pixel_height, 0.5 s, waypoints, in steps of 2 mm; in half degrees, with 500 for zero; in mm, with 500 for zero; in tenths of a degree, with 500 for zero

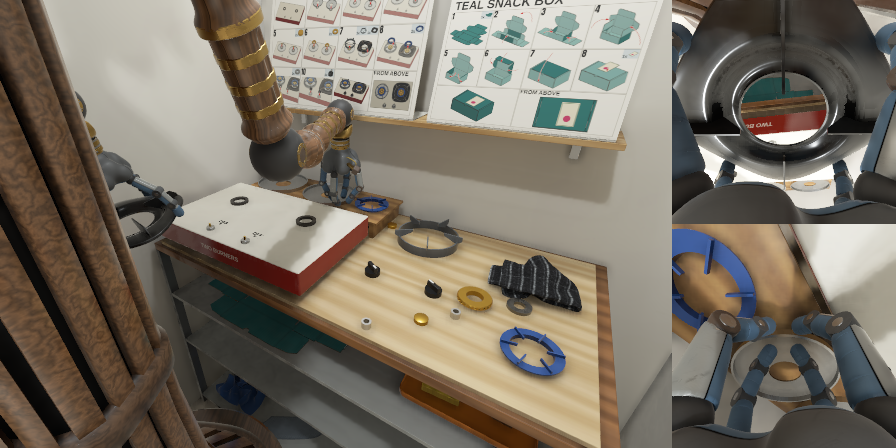R 11 461 1062, 1 100 9, -94 -3 35, 35, tips 0 -28 179, 27 0 178, 0 27 179, -27 0 178. L -514 380 737, 12 98 13, -99 12 -5, 195, tips 0 126 167, 127 0 167, 0 -127 167, -127 0 168. Base. Camera 1362, -1 47 88, 100 1 0

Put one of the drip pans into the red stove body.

R340200445501500500502i500501501m501502501r500500500 L128221492t500460511i432500513m500568513r560499513 B500500500
